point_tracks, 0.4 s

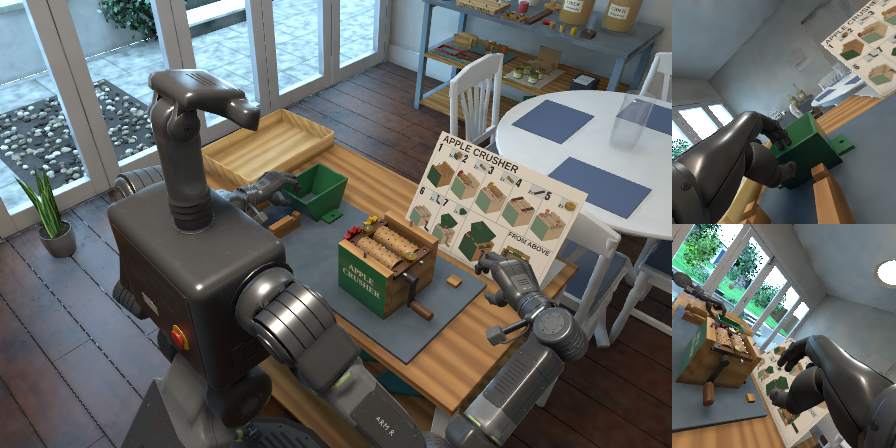R 305 119 1089, -16 18 97, -19 -97 15, 36, tips 15 21 124, 24 73 125, 7 72 125, -10 40 66, -21 39 59. L -127 -82 1545, 47 26 85, -52 86 3, 24, tips 15 -27 124, 23 -66 125, 6 -66 125, -10 -40 66, -21 -39 60. Base. Camera 1035, 0 -76 -65
0: (514.1, 277.0, 0.973)
1: (488.6, 295.5, 1.085)
2: (482.1, 268.3, 1.093)
3: (0.015, 0.021, 0.124)
4: (0.024, 0.073, 0.125)
5: (0.007, 0.072, 0.125)
6: (-0.010, 0.040, 0.066)
7: (-0.021, 0.039, 0.059)
10: (266.7, 181.1, 1.443)
11: (286.7, 201.2, 1.545)
12: (294.7, 188.0, 1.544)
13: (0.015, -0.027, 0.124)
14: (0.023, -0.066, 0.125)
15: (0.006, -0.066, 0.125)
16: (-0.010, -0.040, 0.066)
17: (-0.021, -0.039, 0.060)
base: (0.000, 0.000, 0.000)

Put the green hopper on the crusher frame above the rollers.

0: (514.0, 277.0, 0.973)
1: (488.6, 295.5, 1.085)
2: (482.1, 268.3, 1.093)
3: (0.016, 0.022, 0.124)
4: (0.024, 0.072, 0.125)
7: (-0.021, 0.040, 0.059)
10: (269.8, 185.9, 1.461)
11: (289.4, 205.5, 1.563)
12: (297.3, 192.3, 1.562)
14: (0.023, -0.067, 0.125)
16: (-0.010, -0.040, 0.065)
